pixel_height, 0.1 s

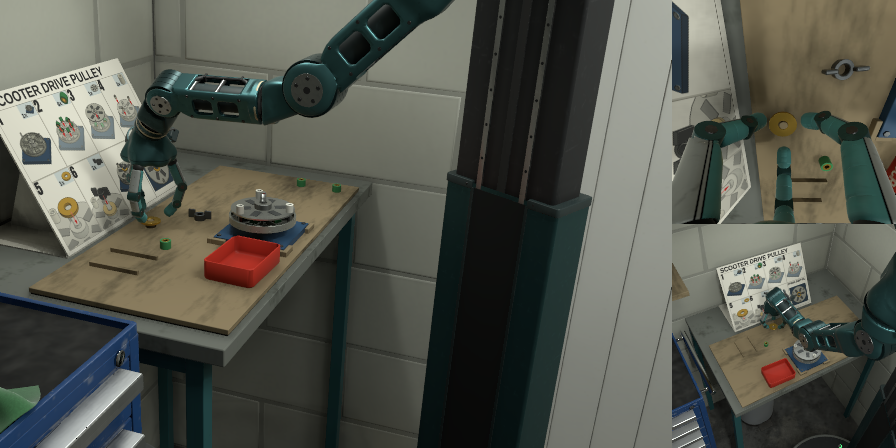R -314 546 1396, 0 100 0, 69 0 -72, 47, tips 0 -32 152, 27 16 153, -28 16 153. Base. Camera 594, 2 37 93, 100 -6 0

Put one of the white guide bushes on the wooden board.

R162199069500500500484t500511500i496497500m509495500 B500500500
